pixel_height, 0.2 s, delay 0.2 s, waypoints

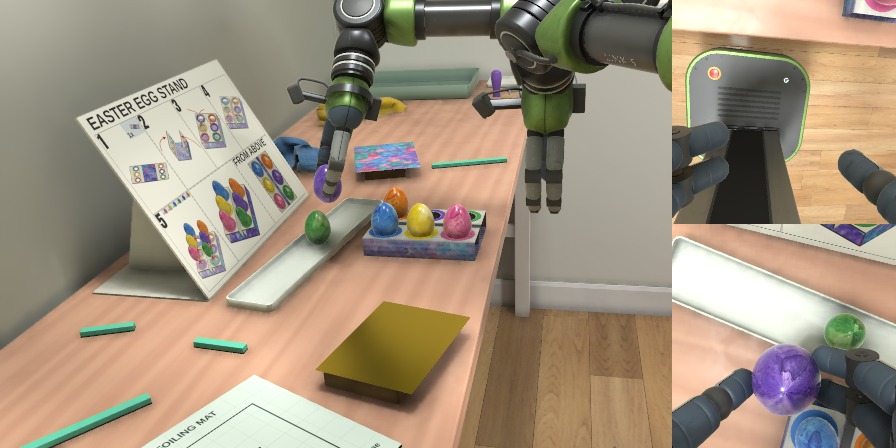R -42 335 1007, -31 95 -1, -3 0 100, 34, tips 0 -26 145, 12 25 146, -12 26 146. L 232 320 857, 4 99 13, 31 -14 94, 65, tips 0 41 141, 12 -40 142, -12 -41 142. Base. Camera 462, -3 37 93, 100 9 0

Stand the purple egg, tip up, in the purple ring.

R362170128499500500485t500507498i500494499m500493499 L546187143501500500499t500500500i500500500m500500499 B500500500
